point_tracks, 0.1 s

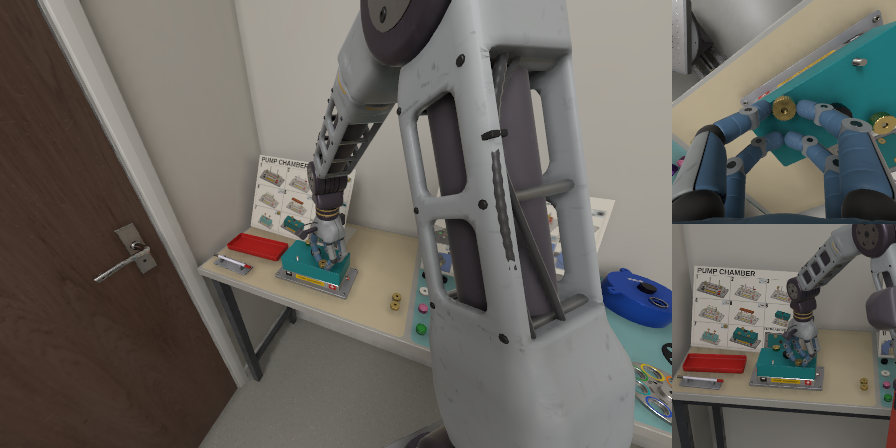R -21 102 654, 0 84 54, -61 -43 66, 25, tips 19 -20 146, 18 21 146, -18 8 142, -18 -8 142. Base. Head -18 33. Camera 541, 0 -84 -54
0: (326.9, 223.6, 0.588)
1: (332.3, 262.8, 0.639)
2: (323.1, 254.4, 0.669)
3: (0.019, -0.020, 0.146)
4: (0.018, 0.021, 0.146)
5: (-0.018, 0.008, 0.142)
6: (-0.018, -0.008, 0.142)
base: (0.000, 0.000, 0.000)
head: (-0.319, 0.574)

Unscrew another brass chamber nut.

0: (327.1, 224.0, 0.587)
1: (332.3, 264.0, 0.635)
2: (323.4, 254.1, 0.670)
3: (0.019, -0.023, 0.146)
4: (0.018, 0.023, 0.146)
5: (-0.018, 0.010, 0.142)
6: (-0.018, -0.011, 0.142)
head: (-0.316, 0.574)
